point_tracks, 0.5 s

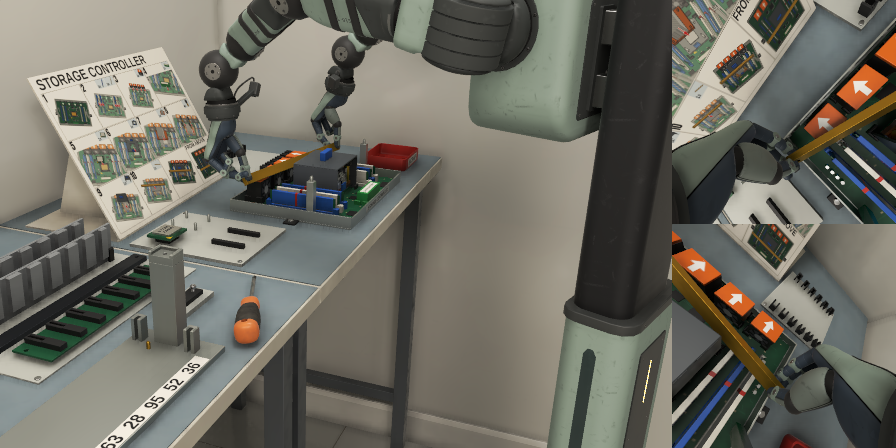R -6 -173 1633, 30 95 12, -80 18 58, 2, tips 13 31 104, 17 46 105, 6 45 105, -8 34 50. L -170 -87 1392, 60 79 5, 74 -53 -41, 0, tips 13 -35 104, 21 -46 106, 4 -29 97, -8 -36 47. Base. Camera 481, 2 -93 -36
0: (315.9, 90.7, 1.619)
1: (336.4, 142.6, 1.627)
2: (328.5, 145.0, 1.640)
3: (0.013, 0.031, 0.104)
4: (0.017, 0.046, 0.105)
5: (0.006, 0.045, 0.105)
6: (-0.008, 0.034, 0.050)
10: (204.2, 124.6, 1.386)
11: (247.4, 173.2, 1.388)
12: (240.0, 179.2, 1.396)
13: (0.013, -0.035, 0.104)
14: (0.021, -0.046, 0.106)
15: (0.004, -0.029, 0.097)
16: (-0.008, -0.036, 0.047)
base: (0.000, 0.000, 0.000)

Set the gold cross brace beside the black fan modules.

0: (305.2, 86.8, 1.626)
1: (324.9, 138.8, 1.642)
2: (317.2, 140.9, 1.652)
3: (0.014, 0.053, 0.095)
4: (0.017, 0.032, 0.100)
5: (0.004, 0.034, 0.098)
6: (-0.008, 0.034, 0.049)
10: (204.3, 124.6, 1.386)
11: (247.6, 173.1, 1.388)
12: (240.1, 179.3, 1.396)
13: (0.015, -0.061, 0.090)
14: (0.014, -0.023, 0.093)
16: (-0.008, -0.037, 0.047)
